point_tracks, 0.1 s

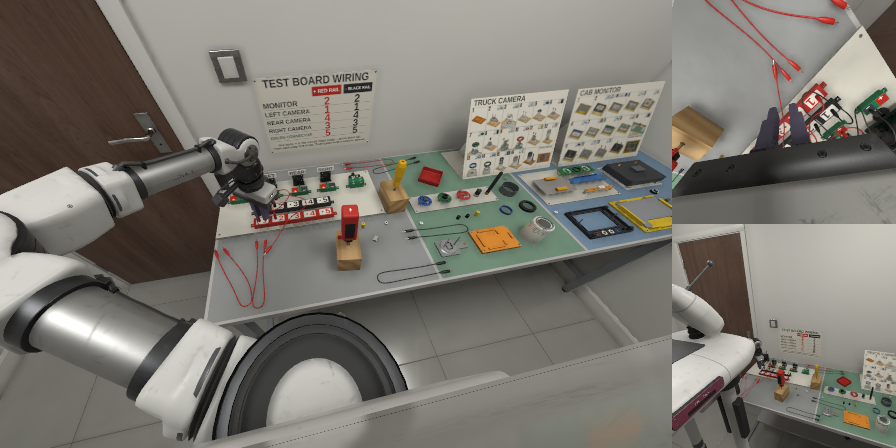R -213 -28 662, -4 59 81, -90 -37 22, 15. Base. Head -11 52. Camera 654, 0 -61 -79
0: (250.4, 182.9, 0.565)
1: (266.2, 215.5, 0.658)
2: (256.0, 211.1, 0.666)
base: (0.000, 0.000, 0.000)
head: (-0.199, 0.912)

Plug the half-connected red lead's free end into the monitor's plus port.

0: (262.1, 184.1, 0.597)
1: (268.4, 221.2, 0.672)
2: (258.7, 216.4, 0.680)
head: (-0.198, 0.911)
